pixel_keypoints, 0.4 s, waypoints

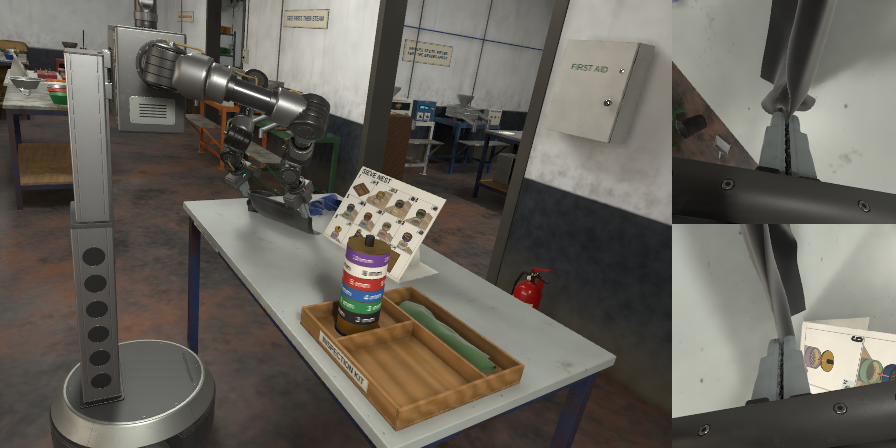R -110 -38 1708, 20 68 70, 56 -67 49, 2. L -353 -123 1864, 10 64 76, -56 67 -49, 2. Base. Camera 654, 12 -93 -34

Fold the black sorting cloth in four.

R453460484461498486463495483 L395431487402464490404462487 B500500499
